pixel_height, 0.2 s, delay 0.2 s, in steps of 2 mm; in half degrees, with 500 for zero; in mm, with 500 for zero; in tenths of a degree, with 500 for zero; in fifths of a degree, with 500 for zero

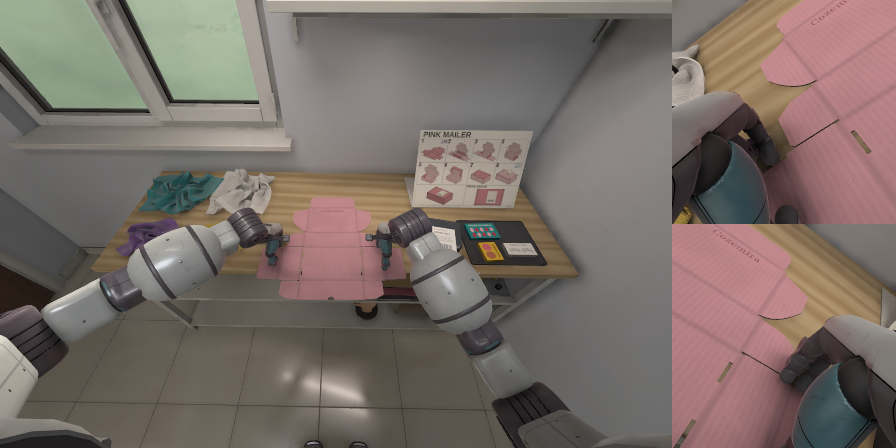R 162 724 474, -1 99 -17, 1 17 99, 80, tips 22 8 153, 30 108 155, 6 109 155. L -210 748 491, 0 99 -17, -2 -17 -99, 29, tips 24 -24 133, 24 -93 135, 8 -54 93. Base. Head 1 50. Camera 1514, 0 77 64, 100 0 0

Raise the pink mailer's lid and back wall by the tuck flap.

R388252406514503526499t500500500i501499500m500500500 L272243401499500500500t500500501i500501500m500500500
